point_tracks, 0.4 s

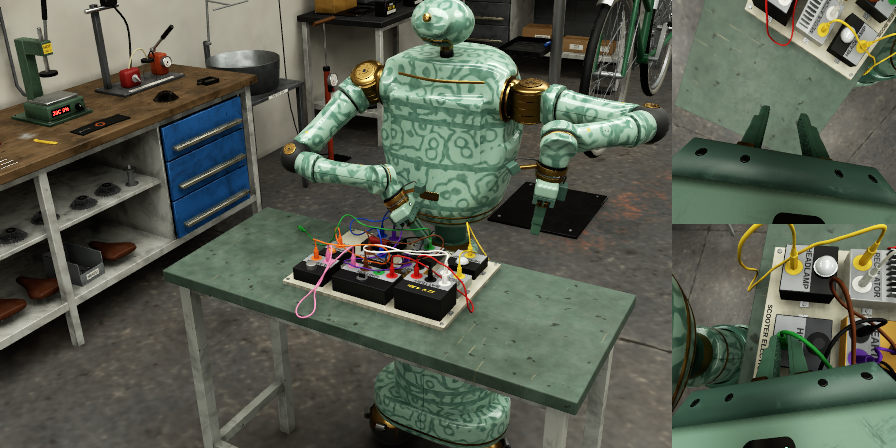R 246 42 2093, 61 78 14, -26 36 -89, 12. L 461 2 1763, -12 88 46, 28 -42 86, 40. Base. Camera 1877, -5 -90 -43
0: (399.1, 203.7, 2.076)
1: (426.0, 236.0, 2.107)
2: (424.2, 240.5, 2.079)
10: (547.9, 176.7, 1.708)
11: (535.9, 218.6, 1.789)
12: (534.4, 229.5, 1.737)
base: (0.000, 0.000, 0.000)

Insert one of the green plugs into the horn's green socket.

0: (399.8, 207.0, 2.079)
1: (425.7, 240.3, 2.106)
2: (424.6, 243.2, 2.088)
10: (548.0, 177.2, 1.707)
11: (536.0, 219.0, 1.788)
12: (534.5, 229.9, 1.736)
